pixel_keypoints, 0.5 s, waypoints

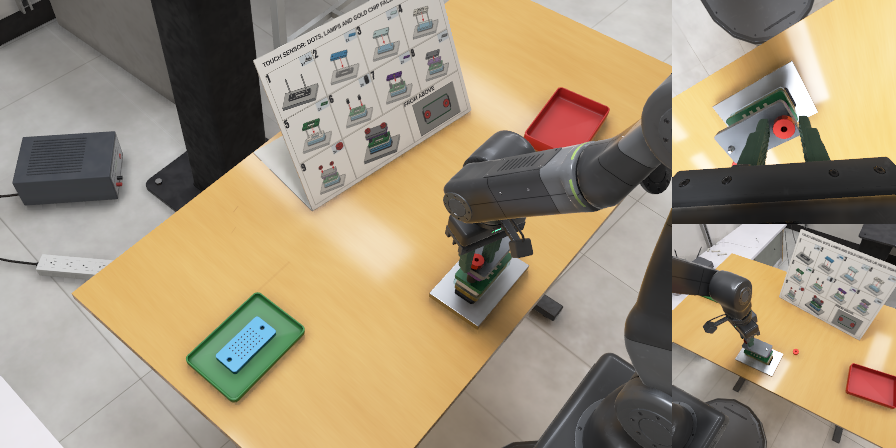R 224 56 1167, 0 60 80, -90 35 -26, 33. Base. Camera 1863, 0 -60 -80

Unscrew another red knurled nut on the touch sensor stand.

R651482501653564486626537516 B500500500
